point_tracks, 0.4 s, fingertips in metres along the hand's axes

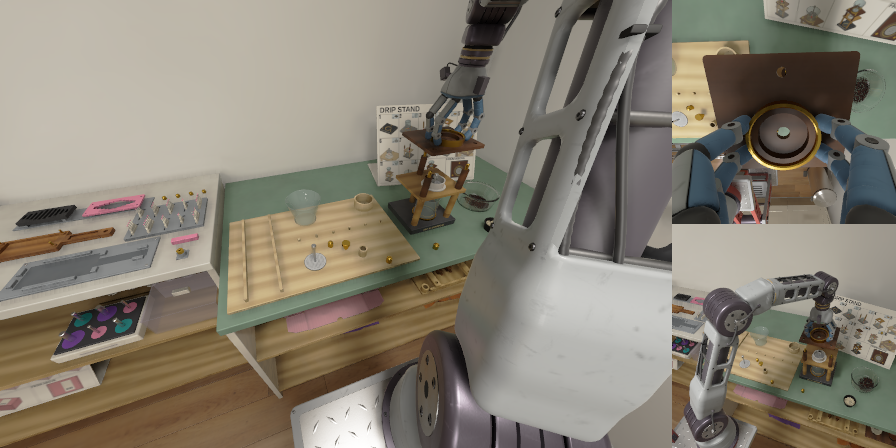R 291 -231 581, 0 74 68, 95 -21 23, 68, tips 19 -42 146, 18 41 146, -18 42 146, -18 -43 146. Head -18 43. Camera 1313, 0 -74 -68
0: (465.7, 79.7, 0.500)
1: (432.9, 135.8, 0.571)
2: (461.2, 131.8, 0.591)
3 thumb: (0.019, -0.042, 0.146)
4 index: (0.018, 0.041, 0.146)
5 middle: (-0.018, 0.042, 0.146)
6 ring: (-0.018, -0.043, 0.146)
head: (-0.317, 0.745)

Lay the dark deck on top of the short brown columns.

0: (465.2, 89.1, 0.513)
1: (435.9, 142.4, 0.586)
2: (458.8, 138.9, 0.603)
3 thumb: (0.018, -0.013, 0.140)
4 index: (0.019, -0.004, 0.132)
5 middle: (-0.017, -0.004, 0.131)
6 ring: (-0.018, 0.005, 0.130)
head: (-0.319, 0.744)
